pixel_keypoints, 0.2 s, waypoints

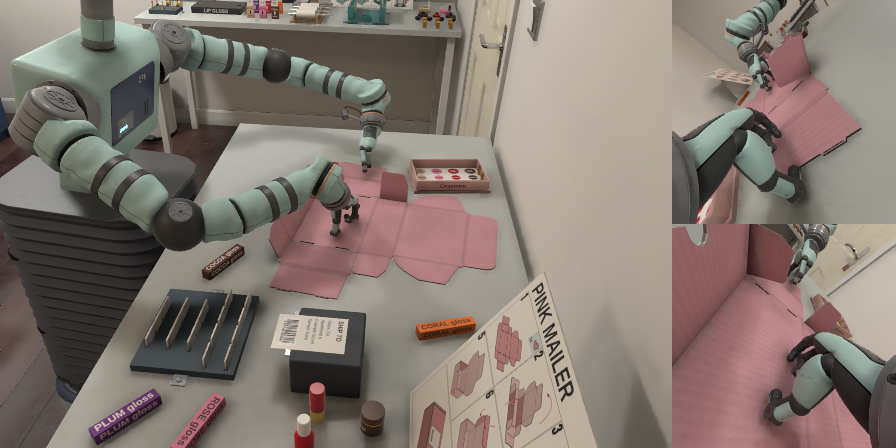R 19 10 1271, 0 83 56, 58 -46 67, 28, tips 11 11 91, 13 68 91, 5 37 62. L 76 -142 1491, -3 91 42, 7 -41 91, 30, tips 13 -10 91, 13 -67 91, 5 -37 62. Base. Camera 726, 1 -83 -56

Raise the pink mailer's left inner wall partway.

R508444507500521505513504509t499501501i499505502m500500501 L531353498528416495527424500t501499500i500500500m500500500 B500500500
